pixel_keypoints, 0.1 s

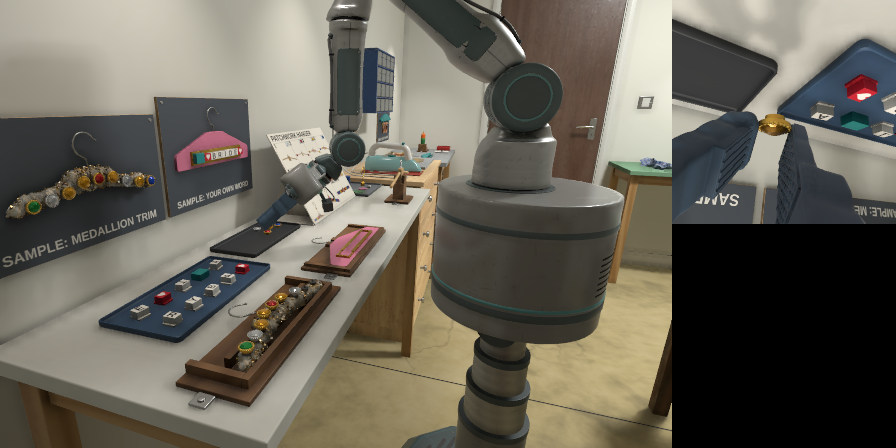R -162 -5 911, -75 65 12, -3 14 -99, 19. Base. Camera 350, 0 -96 -29

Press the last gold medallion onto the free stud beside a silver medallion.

R474448457435504430434507450 B500500500
